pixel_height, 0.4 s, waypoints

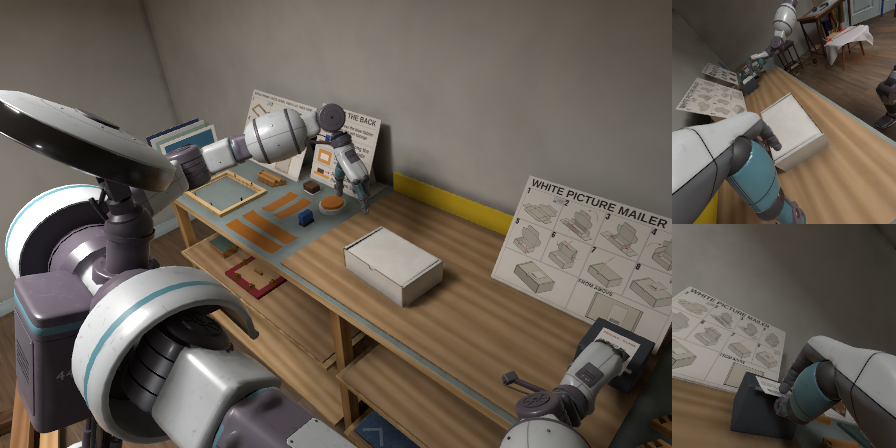R 483 848 649, 55 65 52, 63 -73 25, 0, tips 21 44 153, 24 73 155, 9 54 93. L -18 764 1230, -6 99 8, -63 -11 77, 68, tips 21 2 153, 21 -118 155, 9 -55 93. Base. Camera 938, -5 57 82, 100 9 0

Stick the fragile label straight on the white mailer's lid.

R602362091t500505500i501495499m500500500 L351199174500500500499t500500500i500500500m500500500 B500500500
